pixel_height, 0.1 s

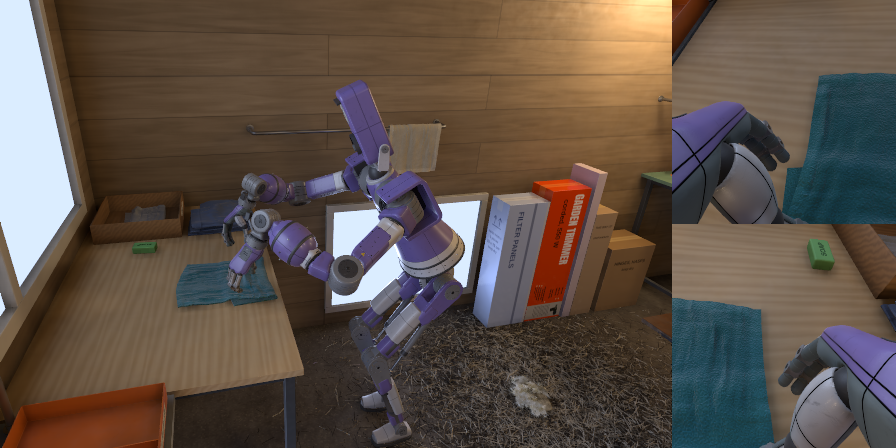R -347 748 1519, 19 92 -34, -92 29 27, 60, tips 15 9 124, 21 84 126, 4 84 125, -12 85 121. L -275 748 1258, -1 92 39, 64 -29 71, 60, tips 15 -9 124, 21 -84 125, 4 -84 125, -12 -85 121. Base. Camera 837, 1 40 92, 100 -2 0

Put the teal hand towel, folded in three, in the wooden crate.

R234243085507486506499t500500500i500500500m500500500 L239277084491515502499t500500500i500500500m500500500r500500500 B500500500
